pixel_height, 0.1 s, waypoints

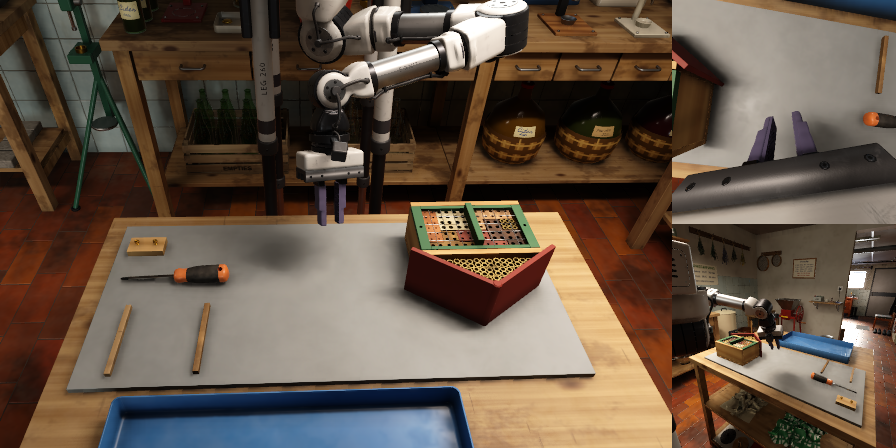R 5 612 691, 3 90 -43, -91 -15 -38, 23. Base. Camera 754, 2 67 74, 100 -2 0

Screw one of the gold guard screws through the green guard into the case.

R311217138505495503500 B500500500
